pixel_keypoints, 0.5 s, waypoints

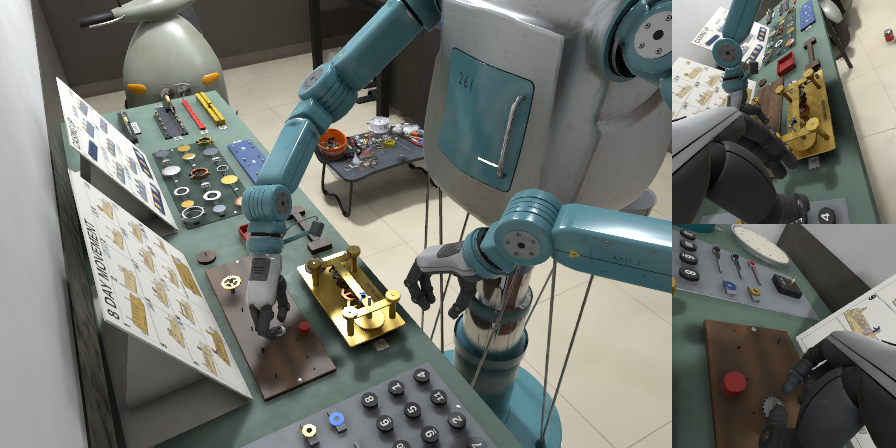R -103 185 941, 18 85 50, -30 53 -79, 7, tips 18 31 106, 18 63 108, 6 43 70. L 156 120 788, 4 81 59, 81 32 -49, 26, tips 15 -27 124, 24 -68 126, 6 -68 125. Base. Camera 717, -4 -81 -59

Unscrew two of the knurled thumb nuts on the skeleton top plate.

R422546473442620477436639472t500499501i500499500m500500503 L610524500618629499588609501t500500500i500500500
